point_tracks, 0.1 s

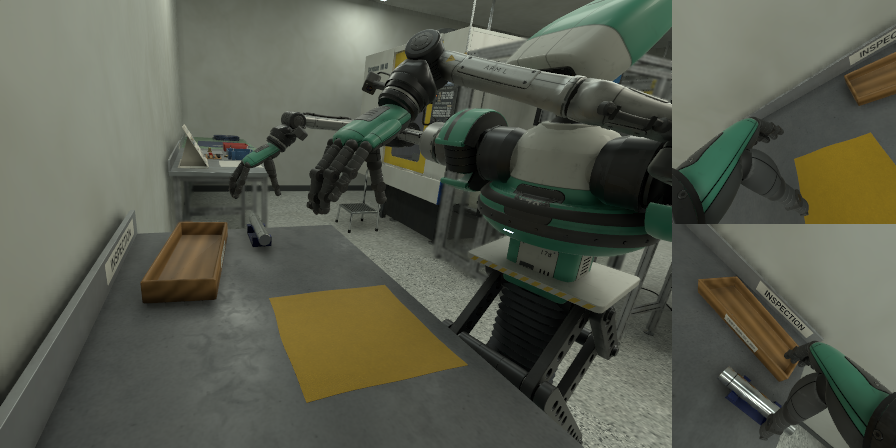R -216 -85 922, -8 95 31, -87 9 -48, 96, tips 15 -12 123, 21 106 124, 4 106 125, -13 107 122, -28 104 102. L 20 -36 487, -7 95 30, 83 -11 54, 96, tips 15 12 123, 21 -106 124, 4 -106 125, -13 -107 122, -28 -104 102. Base. Camera 1233, 8 -95 -30
0: (256.4, 147.4, 0.885)
1: (276.5, 191.0, 0.950)
2: (234.7, 192.9, 0.895)
3: (0.015, -0.012, 0.123)
4: (0.021, 0.106, 0.124)
5: (0.004, 0.106, 0.125)
6: (-0.013, 0.107, 0.122)
7: (-0.028, 0.104, 0.102)
10: (357.0, 110.9, 0.451)
11: (379.6, 195.7, 0.518)
12: (314.4, 201.0, 0.455)
13: (0.015, 0.012, 0.123)
14: (0.021, -0.106, 0.124)
15: (0.004, -0.106, 0.125)
16: (-0.013, -0.107, 0.122)
17: (-0.028, -0.104, 0.102)
base: (0.000, 0.000, 0.000)

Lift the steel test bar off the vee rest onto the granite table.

0: (257.7, 150.2, 0.903)
1: (277.6, 193.1, 0.966)
2: (236.2, 194.5, 0.914)
10: (357.0, 111.2, 0.451)
11: (379.6, 195.9, 0.518)
12: (314.4, 201.2, 0.455)
